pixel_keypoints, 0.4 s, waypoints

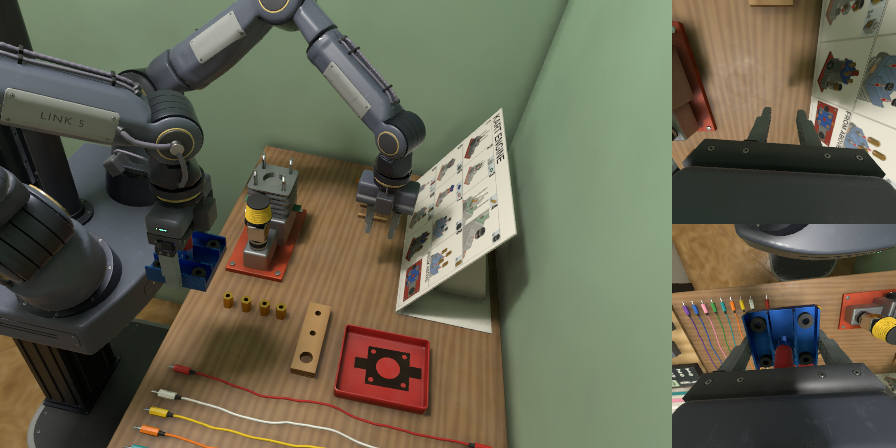R -219 48 751, -10 73 68, 19 -65 73, 88. L 89 10 1024, -10 73 68, 96 25 -14, 36. Base. Camera 1623, 10 -73 -68

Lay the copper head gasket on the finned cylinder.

R343452499338582504365513495 L566388593566451599545460573 B500500500
